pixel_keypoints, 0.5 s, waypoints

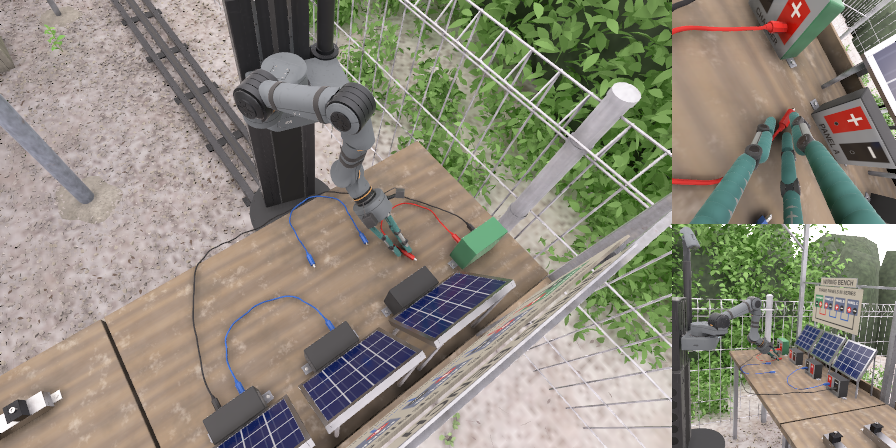R 203 73 1184, 58 72 37, 54 -1 -84, 27. Base. Camera 1093, 4 -47 -88

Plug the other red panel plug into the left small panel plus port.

R544492502563535493568536512 B500500500
